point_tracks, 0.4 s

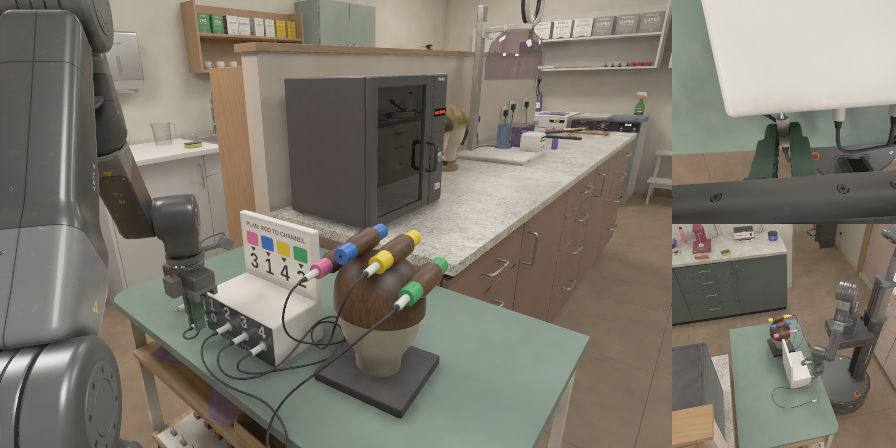R -278 195 836, 4 94 35, 77 20 -61, 10. Base. Camera 1327, -3 -94 -34
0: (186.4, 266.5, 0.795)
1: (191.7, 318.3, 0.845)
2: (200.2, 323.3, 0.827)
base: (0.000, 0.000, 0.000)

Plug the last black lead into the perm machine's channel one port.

0: (187.6, 267.0, 0.796)
1: (194.6, 319.2, 0.844)
2: (200.3, 322.6, 0.832)
